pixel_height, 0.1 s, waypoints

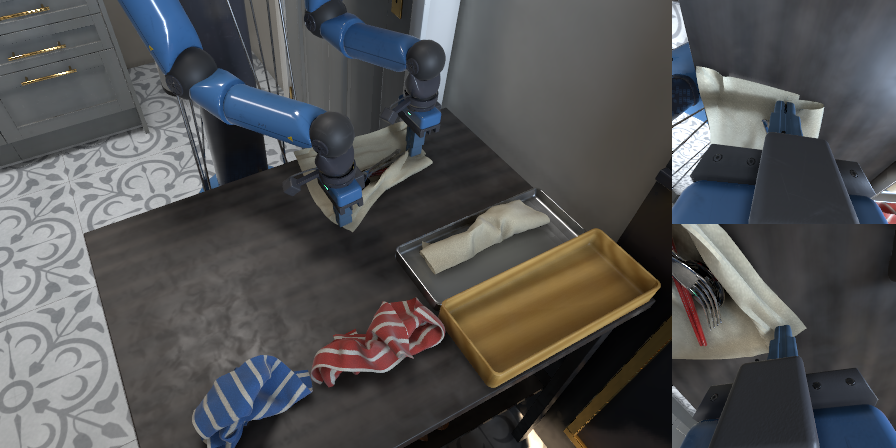R 11 776 684, 9 99 5, 46 0 -89, 0. L 171 775 891, 0 100 -1, 46 -1 -89, 2. Base. Camera 790, 0 76 65, 100 1 0

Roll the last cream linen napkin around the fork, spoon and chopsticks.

R343216019500500500515 L417144034500500500503 B500500500
